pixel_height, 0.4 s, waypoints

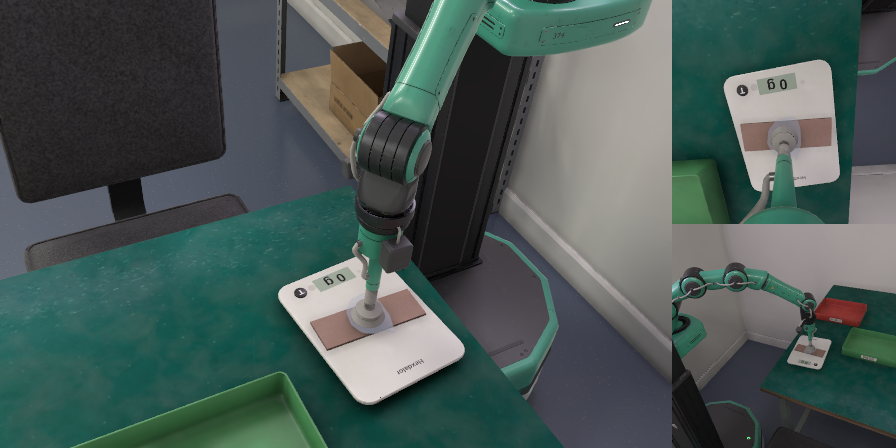R 92 729 643, -1 100 -1, 89 1 46, 0. Camera 753, 5 66 75, 100 -7 0

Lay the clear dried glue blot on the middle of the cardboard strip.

R367316025
